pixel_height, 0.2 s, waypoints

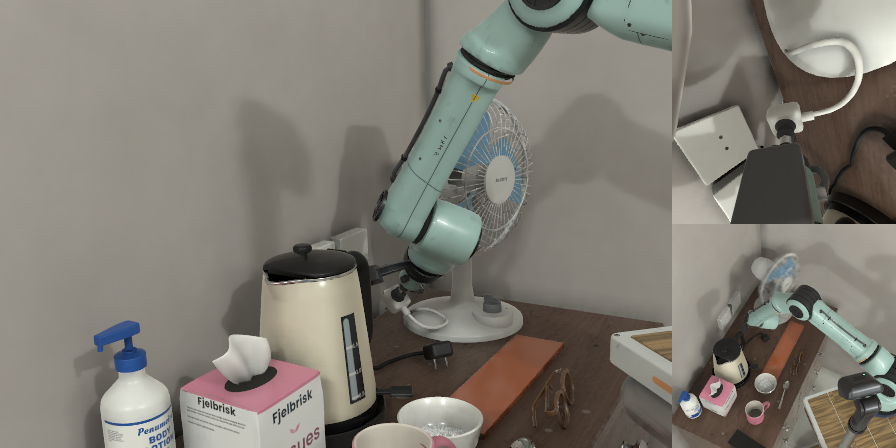R 85 372 1109, -33 68 65, 52 71 -47, 0. Camera 454, -1 22 98, 100 5 0

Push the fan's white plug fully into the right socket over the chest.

R394290089510492518500
